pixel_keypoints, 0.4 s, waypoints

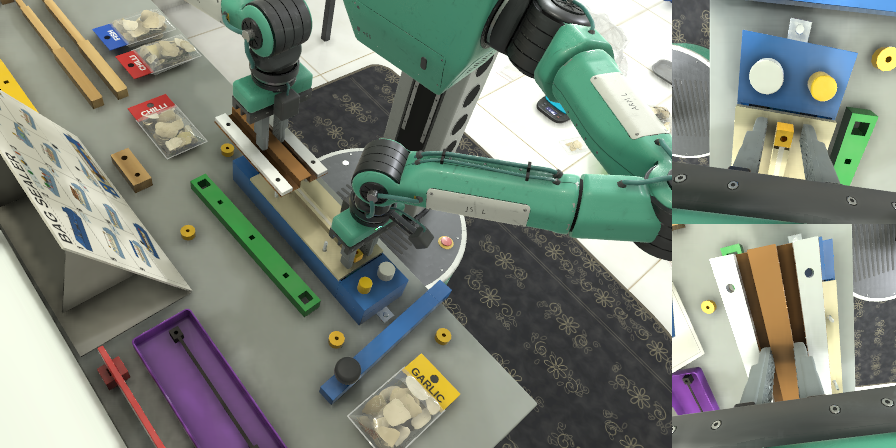R -104 -139 900, -13 59 80, 77 -44 45, 21. L 35 50 944, -13 58 80, -77 45 -45, 34. Base. Camera 854, 13 -58 -80

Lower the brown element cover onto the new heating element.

R438280499429373504439366494 L535468479509548479535522483 B500500500
